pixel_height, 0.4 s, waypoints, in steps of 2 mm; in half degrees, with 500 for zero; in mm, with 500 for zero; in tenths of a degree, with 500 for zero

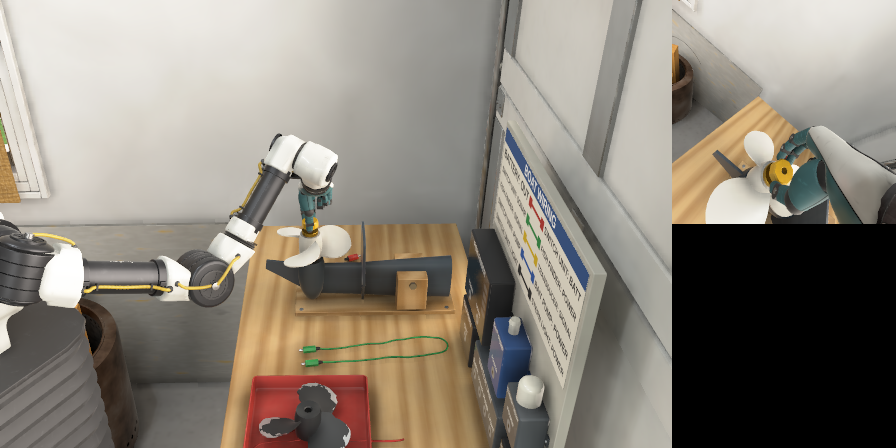R -65 824 1337, 1 100 -1, -9 1 100, 29, tips 16 26 124, 24 70 125, 6 71 124, -10 40 59, -21 41 54. Base. Camera 1872, 0 53 85, 100 1 0

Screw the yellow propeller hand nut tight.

R308220524501610500485t501526491i498488497m500488496r500501497l500501497 B500500500
